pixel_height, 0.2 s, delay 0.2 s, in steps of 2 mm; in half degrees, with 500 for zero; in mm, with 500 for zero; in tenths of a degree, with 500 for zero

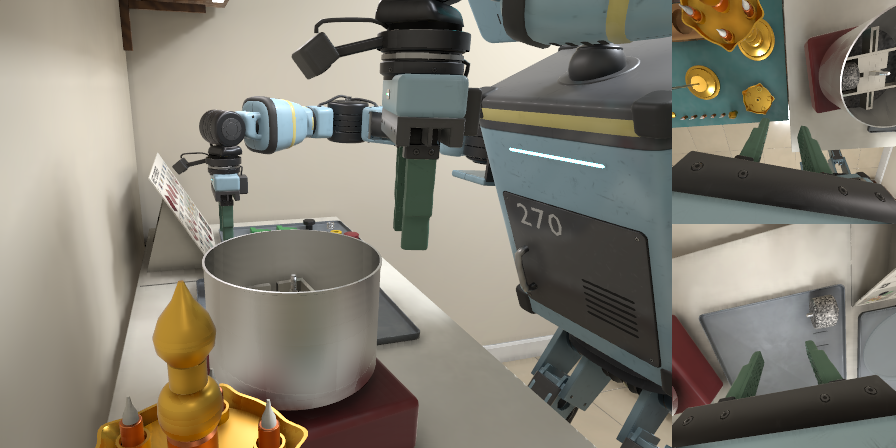R -222 297 946, 0 100 -2, -31 1 95, 59. L 65 114 386, 0 100 0, 0 0 100, 40. Base. Camera 1261, 1 28 96, 100 -2 0

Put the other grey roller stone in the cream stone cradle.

R218239458501502501500 L409224573 B500500500
